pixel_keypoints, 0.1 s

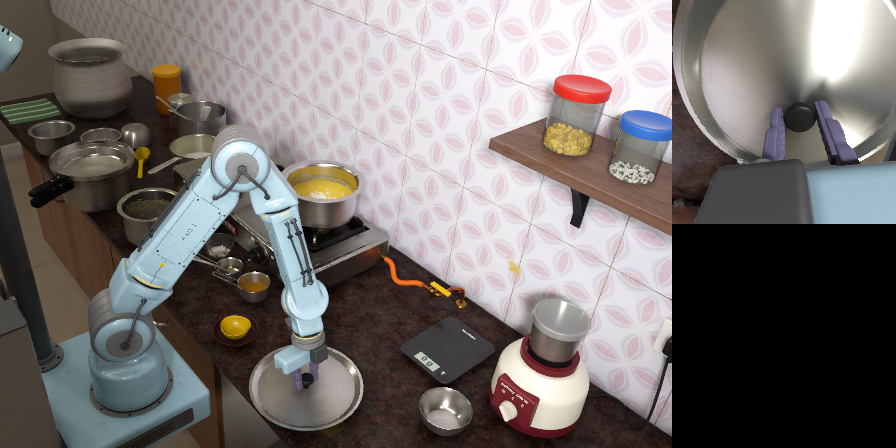R -51 325 1348, 6 90 42, -77 32 -56, 31. Base. Camera 1061, 6 -83 -55

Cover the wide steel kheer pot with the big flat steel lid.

R472641490479708483472715496 B500500500
